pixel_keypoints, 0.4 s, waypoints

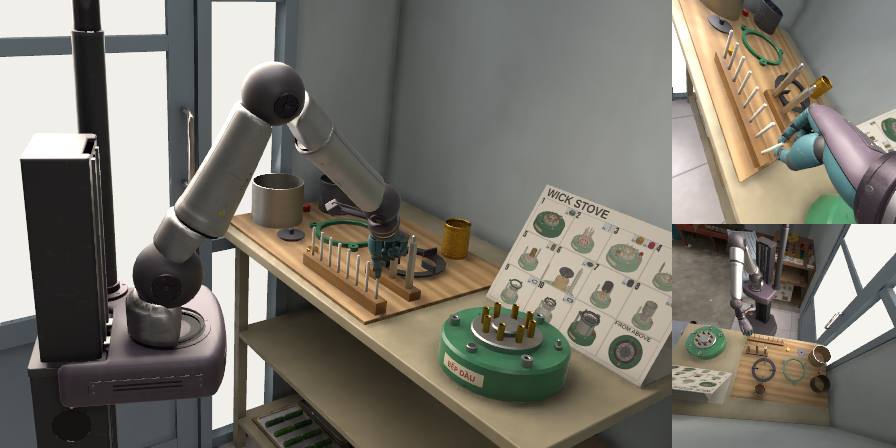R 93 99 1572, -4 90 43, 28 -40 87, 0, tips 15 37 124, 16 57 125, 6 44 72, -10 40 64, -21 40 58. Base. Camera 776, 6 -93 -37

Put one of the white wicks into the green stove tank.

R547483497t501509497i502490497m500500498r500500498l500500498
